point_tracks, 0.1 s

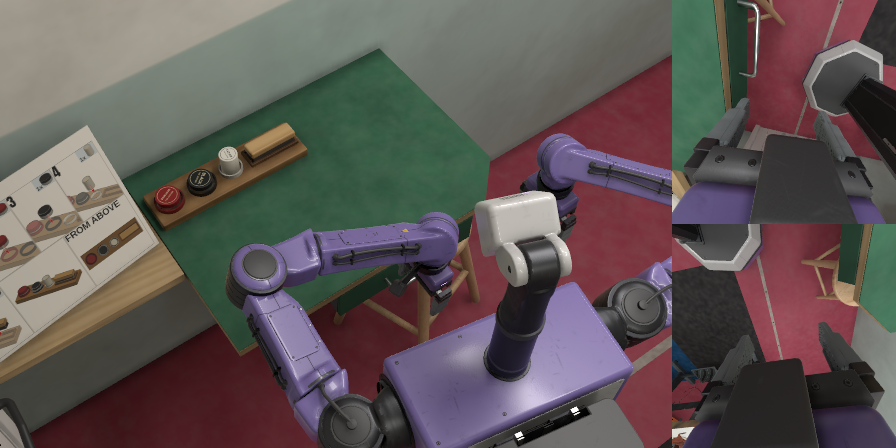R 411 -1 1735, 1 56 83, -58 -67 46, 94. L 168 128 1713, -4 49 87, 57 73 -38, 94. Base. Camera 2368, -2 -56 -82
0: (552.2, 187.0, 1.636)
1: (560.1, 242.2, 1.709)
2: (520.9, 203.9, 1.761)
10: (428.1, 260.2, 1.608)
11: (437.6, 309.7, 1.691)
12: (402.9, 266.1, 1.735)
base: (0.000, 0.000, 0.000)

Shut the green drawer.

done
